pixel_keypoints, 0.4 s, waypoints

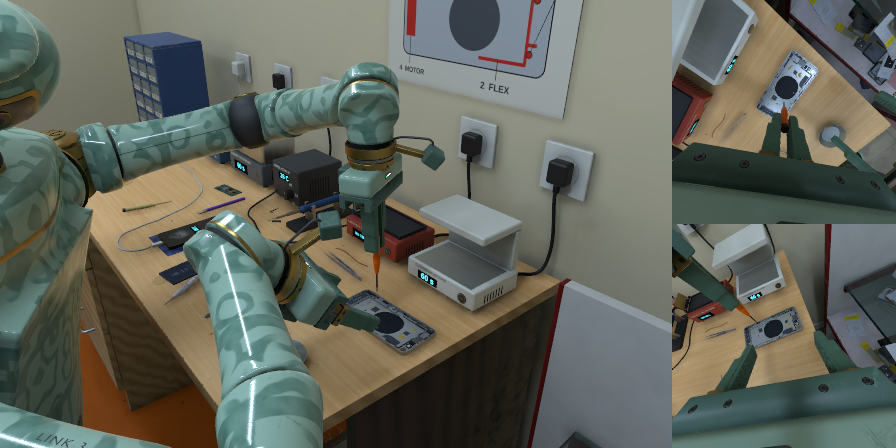R 17 101 712, 61 33 72, 54 50 -68, 80. L 56 25 797, 7 89 44, -48 42 -77, 10. Base. Camera 529, -2 -89 -46

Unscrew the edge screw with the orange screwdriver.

R450578500 L533409500534529504539519495 B500497428
